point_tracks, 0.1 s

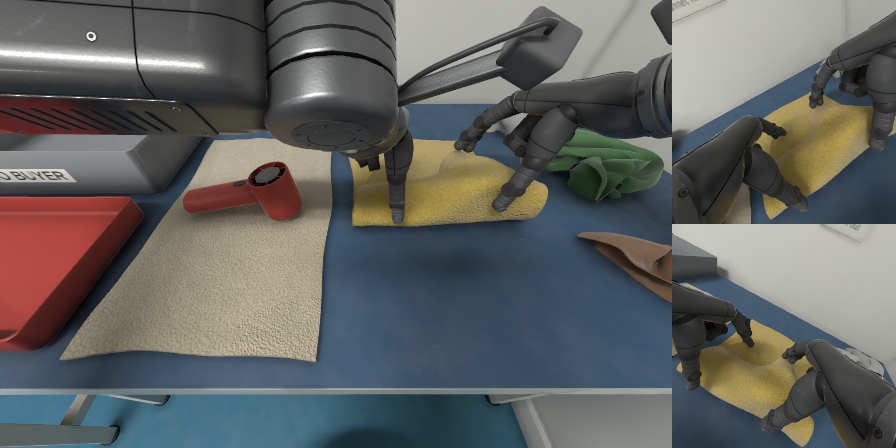R 192 -71 308, -29 55 78, -9 -83 55, 92, tips 15 -6 125, 24 101 125, 6 101 125, -10 40 66, -21 39 60. L 85 -59 326, 31 56 77, -14 82 -55, 96, tips 15 10 124, 23 -99 126, 6 -103 126, -10 -40 66, -21 -39 60. Base. Head 0 20. Camera 1036, 0 -66 -75
0: (586.0, 70.6, 0.214)
1: (503.9, 201.7, 0.277)
2: (465.8, 140.8, 0.339)
3: (0.015, -0.006, 0.125)
4: (0.024, 0.101, 0.125)
5: (0.006, 0.101, 0.125)
6: (-0.010, 0.040, 0.066)
7: (-0.021, 0.039, 0.060)
10: (383.8, 94.7, 0.234)
11: (396.8, 213.9, 0.294)
12: (396.6, 152.2, 0.358)
13: (0.015, 0.010, 0.124)
14: (0.023, -0.099, 0.126)
15: (0.006, -0.103, 0.126)
16: (-0.010, -0.040, 0.066)
17: (-0.021, -0.039, 0.060)
base: (0.000, 0.000, 0.000)
head: (0.001, 0.348)

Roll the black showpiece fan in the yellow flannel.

0: (572.0, 90.0, 0.226)
1: (496.6, 211.6, 0.289)
2: (460.9, 150.8, 0.351)
3: (0.015, -0.007, 0.125)
4: (0.024, 0.101, 0.126)
5: (0.006, 0.100, 0.125)
6: (-0.010, 0.040, 0.067)
10: (381.9, 111.9, 0.245)
11: (394.7, 223.2, 0.306)
12: (394.9, 162.2, 0.369)
13: (0.015, 0.009, 0.124)
14: (0.024, -0.103, 0.125)
16: (-0.010, -0.040, 0.065)
